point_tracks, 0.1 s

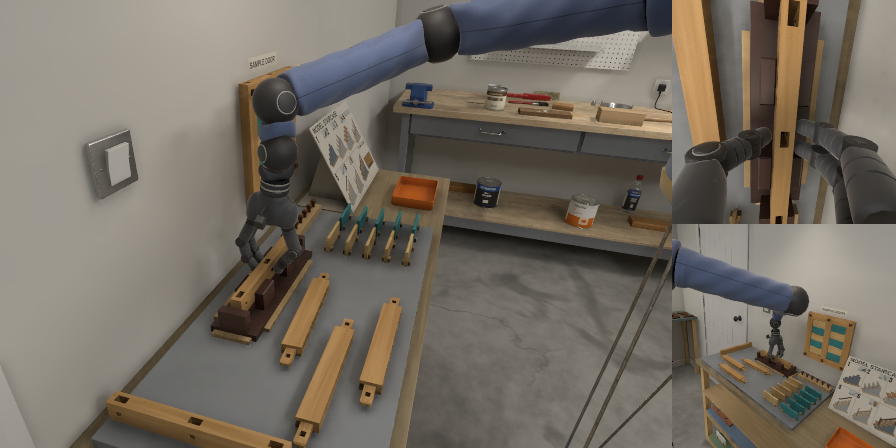R -154 86 1002, -15 86 48, -95 -26 17, 29, tips 0 -27 176, 15 24 178, -15 24 178. Base. Camera 637, 4 -88 -46
0: (271.0, 214.6, 0.944)
1: (276.7, 264.1, 0.997)
2: (256.6, 258.1, 1.006)
3: (0.000, -0.027, 0.176)
4: (0.015, 0.024, 0.178)
5: (-0.015, 0.024, 0.178)
base: (0.000, 0.000, 0.000)

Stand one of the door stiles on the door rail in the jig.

0: (271.3, 214.1, 0.943)
1: (278.1, 264.1, 0.996)
2: (255.6, 257.3, 1.005)
3: (0.000, -0.029, 0.176)
4: (0.015, 0.028, 0.178)
5: (-0.015, 0.028, 0.178)
base: (0.000, 0.000, 0.001)
